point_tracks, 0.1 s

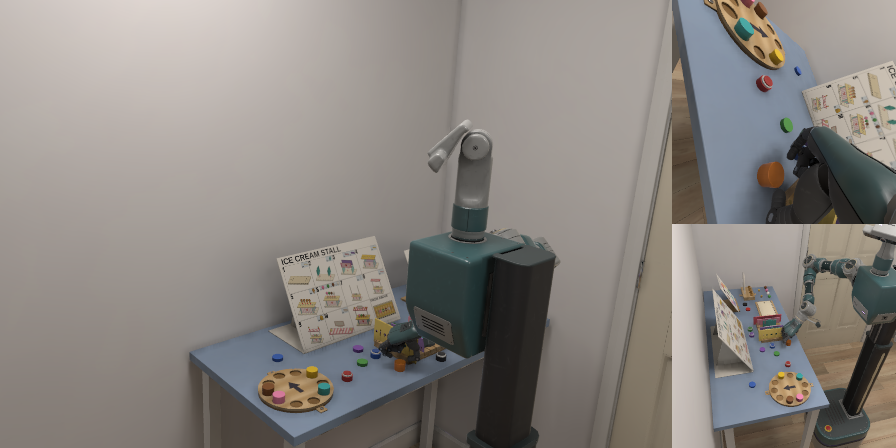R 187 396 1808, 3 84 54, -97 -10 22, 26, tips 16 18 107, 16 76 108, 6 44 74, -10 40 66, -21 39 59. Base. Camera 910, 4 -96 -28
0: (400.1, 327.8, 1.743)
1: (406.9, 359.6, 1.803)
2: (391.2, 357.2, 1.813)
3: (0.016, 0.018, 0.107)
4: (0.016, 0.076, 0.108)
5: (0.006, 0.044, 0.074)
6: (-0.010, 0.040, 0.066)
7: (-0.021, 0.039, 0.059)
base: (0.000, 0.000, 0.000)

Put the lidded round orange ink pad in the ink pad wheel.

0: (400.4, 331.8, 1.745)
1: (407.3, 363.5, 1.805)
2: (391.3, 361.0, 1.815)
6: (-0.010, 0.041, 0.065)
